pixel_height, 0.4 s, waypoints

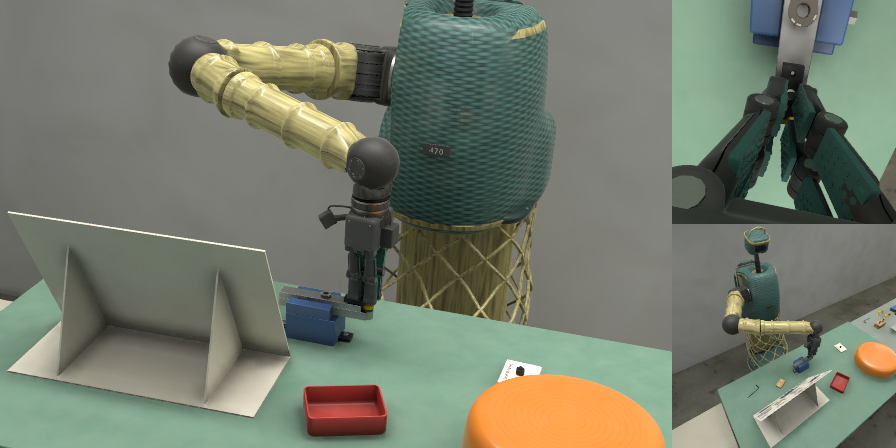R 84 798 1589, 0 100 0, 44 0 90, 8. Camera 902, 2 39 92, 100 -4 0

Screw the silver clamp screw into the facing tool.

R363290103500515501515
